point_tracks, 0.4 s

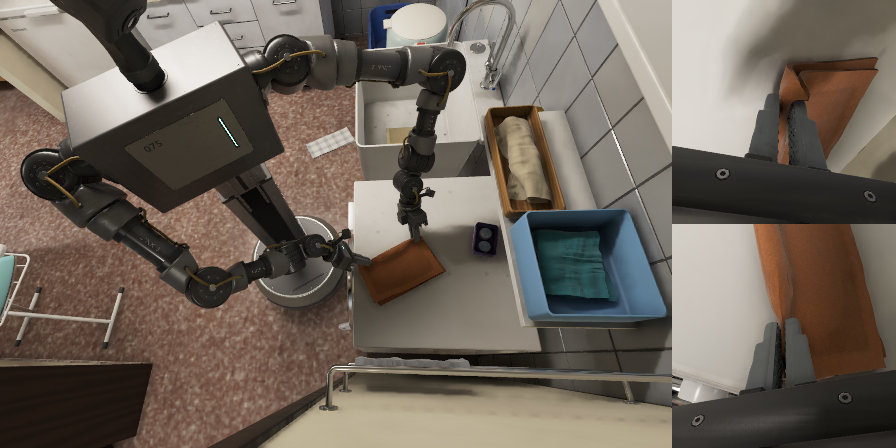R 102 125 1039, 84 28 46, 30 47 -83, 5. L 268 44 1053, 25 80 55, 30 47 -83, 10. Base. Camera 1042, -12 -39 -91
0: (335.1, 252.0, 0.984)
1: (364.0, 258.2, 1.050)
2: (366.8, 262.5, 1.029)
10: (410.0, 206.6, 0.988)
11: (416.4, 238.2, 1.041)
12: (412.0, 233.8, 1.065)
base: (0.000, 0.000, 0.000)

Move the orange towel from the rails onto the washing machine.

0: (334.6, 251.2, 0.987)
1: (363.8, 257.9, 1.050)
2: (366.0, 261.3, 1.034)
10: (409.7, 206.0, 0.990)
11: (415.7, 237.1, 1.046)
12: (412.0, 233.4, 1.066)
